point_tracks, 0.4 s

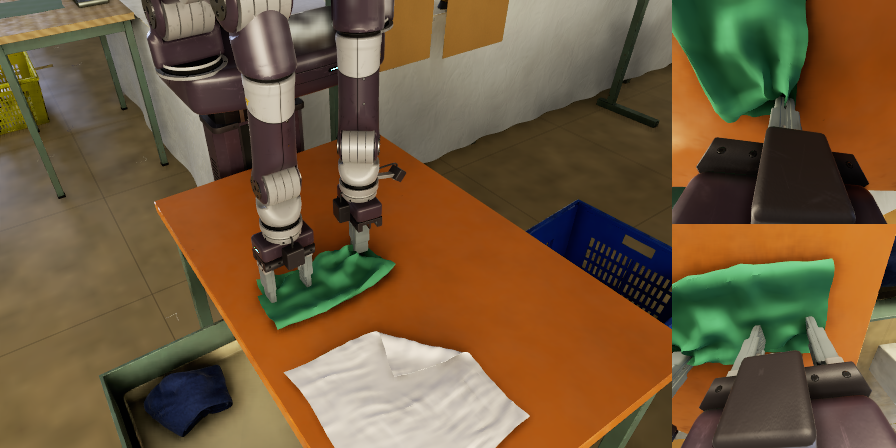R -86 110 942, 3 79 62, -85 35 -41, 60. L 45 40 1021, 3 78 62, -39 -56 73, 2. Base. Camera 1481, -3 -79 -62
0: (281.2, 232.4, 0.868)
1: (306.5, 275.6, 0.958)
2: (267.1, 293.2, 0.926)
10: (357.9, 193.2, 0.946)
11: (355.9, 240.4, 1.029)
12: (360.7, 247.0, 1.013)
base: (0.000, 0.000, 0.000)

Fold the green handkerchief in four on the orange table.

0: (280.9, 233.5, 0.868)
1: (306.6, 276.4, 0.959)
2: (267.1, 294.2, 0.926)
10: (357.8, 193.3, 0.947)
11: (356.0, 240.8, 1.029)
12: (360.4, 246.8, 1.014)
